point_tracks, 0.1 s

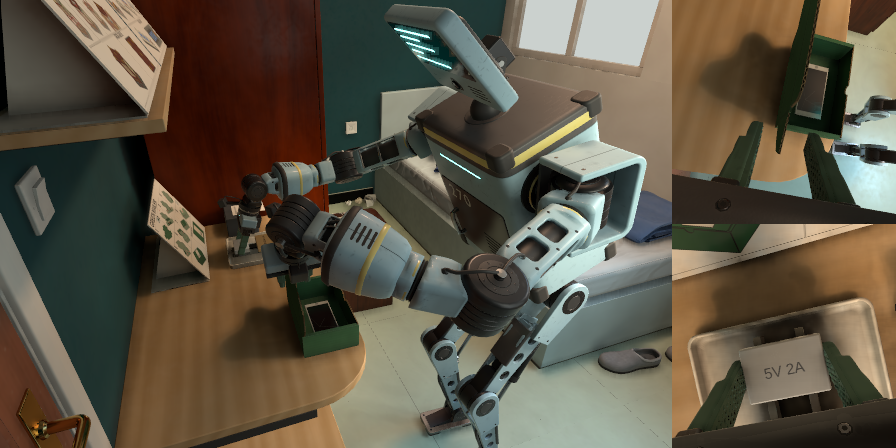R -315 68 1382, -29 88 38, -29 -46 84, 69. L -84 108 839, -8 52 85, 96 -19 21, 40. Base. Camera 1517, -3 -87 -49
0: (247.2, 211.5, 1.336)
1: (240.8, 250.7, 1.345)
2: (238.2, 237.1, 1.419)
10: (293.3, 248.8, 0.738)
11: (307.8, 273.9, 0.846)
12: (278.6, 280.3, 0.833)
base: (0.000, 0.000, 0.000)

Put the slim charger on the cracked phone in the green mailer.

0: (246.3, 203.0, 1.319)
1: (239.6, 242.0, 1.332)
2: (237.3, 230.1, 1.398)
10: (293.4, 248.7, 0.738)
11: (307.9, 273.9, 0.846)
12: (278.7, 280.3, 0.833)
